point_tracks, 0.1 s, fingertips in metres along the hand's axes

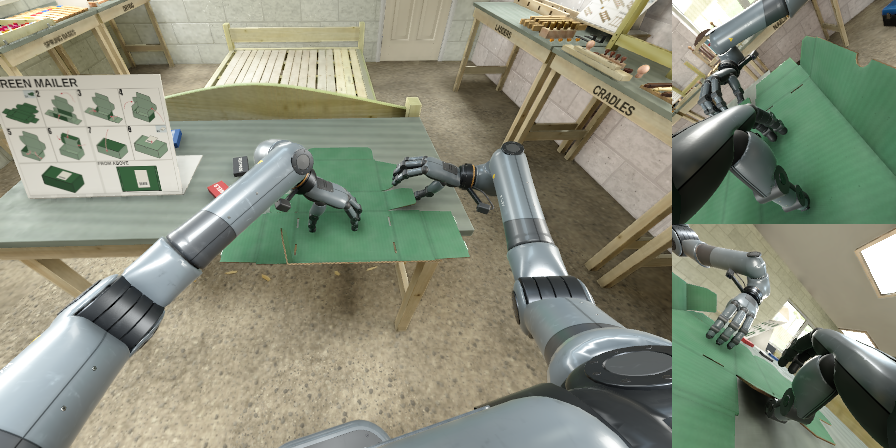R 183 -96 736, -71 33 62, -67 -59 -45, 50, tips 17 13 124, 27 80 125, 6 80 125, -16 80 121. L -6 3 679, 2 66 75, -99 11 -7, 85, tips 17 5 123, 28 -97 125, 6 -98 124, -17 -97 121. Base. Head -15 48. Camera 1304, 0 -67 -74
0: (447.0, 166.0, 0.662)
1: (410.8, 195.2, 0.752)
2: (396.1, 178.0, 0.720)
3 thumb: (0.017, 0.013, 0.124)
4 index: (0.027, 0.080, 0.125)
5 middle: (0.006, 0.080, 0.125)
6 ring: (-0.016, 0.080, 0.121)
10: (331.3, 187.0, 0.589)
11: (311.2, 226.5, 0.675)
12: (353.9, 221.8, 0.682)
13 thumb: (0.017, 0.005, 0.123)
14 index: (0.028, -0.097, 0.125)
15 middle: (0.006, -0.098, 0.124)
16 ring: (-0.017, -0.097, 0.121)
base: (0.000, 0.000, 0.000)
head: (-0.260, 0.840)

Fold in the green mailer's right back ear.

0: (445.1, 165.8, 0.663)
1: (409.7, 195.3, 0.753)
2: (394.9, 178.5, 0.723)
3 thumb: (0.017, 0.015, 0.124)
4 index: (0.026, 0.080, 0.125)
5 middle: (0.006, 0.081, 0.125)
10: (329.9, 191.2, 0.599)
11: (311.3, 229.9, 0.685)
12: (352.4, 225.2, 0.691)
13 thumb: (0.015, 0.002, 0.124)
15 middle: (0.006, -0.098, 0.125)
16 ring: (-0.017, -0.098, 0.121)
